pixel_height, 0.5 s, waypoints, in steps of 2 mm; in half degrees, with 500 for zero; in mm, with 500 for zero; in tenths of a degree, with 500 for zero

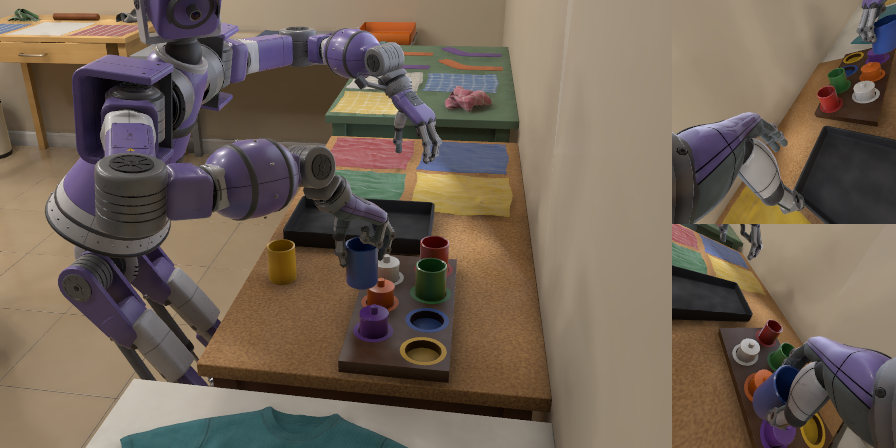R 31 598 1095, 0 100 0, 89 0 45, 51, tips 15 13 124, 24 78 125, 6 79 125, -10 42 56. L 164 559 1513, 0 100 0, -71 0 71, 72, tips 15 -3 124, 24 -90 126, 6 -90 126, -10 -40 66. Base. Camera 1541, -1 44 90, 100 2 0

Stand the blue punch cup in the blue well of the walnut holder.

R426265468501558499485t500517497i500492499m500492498r500501500 L413151491500500500501t501500500i500500500m500500500r500500500 B500500500
